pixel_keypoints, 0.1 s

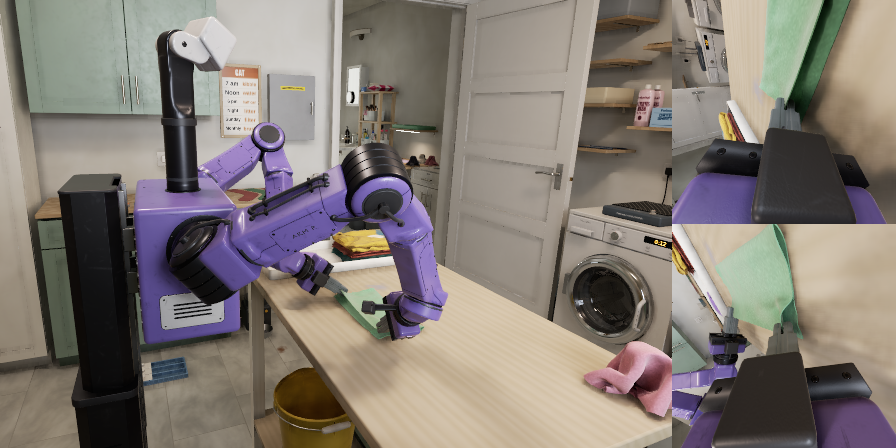R 112 239 1073, -29 44 85, 18 90 -40, 2. L 15 184 1286, 74 50 45, -55 84 -2, 2. Base. Camera 1357, 2 -97 -24

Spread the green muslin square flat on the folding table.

R566626501544637503547659498 L472565500502601501509586501 B500500500
